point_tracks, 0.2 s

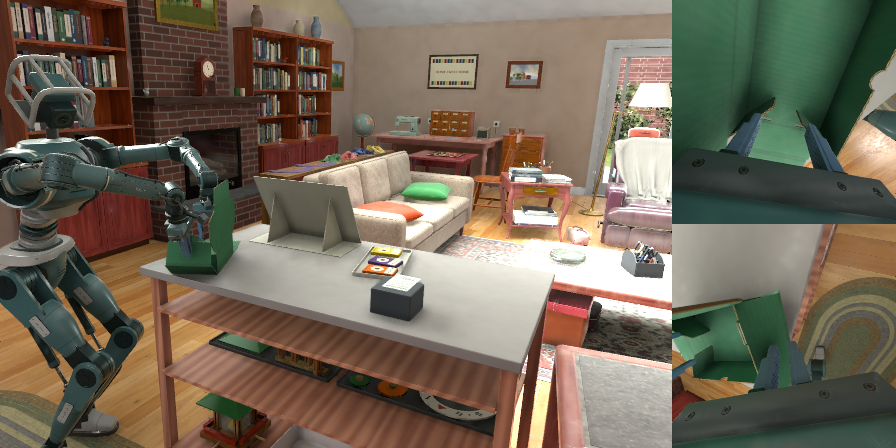R -475 87 1610, 5 84 54, -3 54 -84, 15. L -463 42 1871, 0 97 26, -100 -1 3, 61. Base. Camera 608, 2 -97 -26
0: (178.0, 218.5, 1.545)
1: (187.6, 247.1, 1.625)
2: (184.6, 253.4, 1.596)
10: (208.3, 202.7, 1.840)
11: (199.4, 234.2, 1.872)
12: (221.1, 234.4, 1.870)
base: (0.000, 0.000, 0.000)

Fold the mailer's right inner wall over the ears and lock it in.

0: (177.9, 214.1, 1.569)
1: (190.2, 244.1, 1.642)
2: (186.9, 250.3, 1.606)
10: (209.0, 206.7, 1.847)
11: (199.3, 237.6, 1.880)
12: (221.3, 238.4, 1.879)
